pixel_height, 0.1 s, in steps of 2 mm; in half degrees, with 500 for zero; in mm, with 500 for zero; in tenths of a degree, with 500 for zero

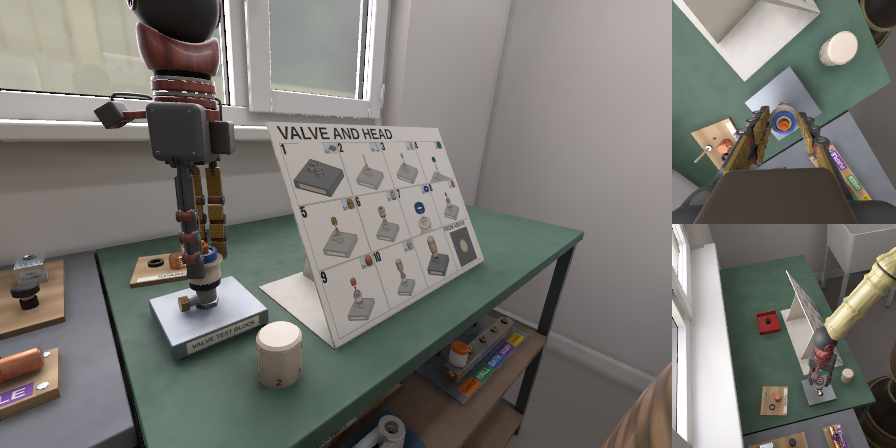R -166 165 364, 0 100 0, 10 0 -99, 45. Base. Camera 1046, 1 31 95, 100 -4 0

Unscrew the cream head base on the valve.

R201252440500448500490 B500500500
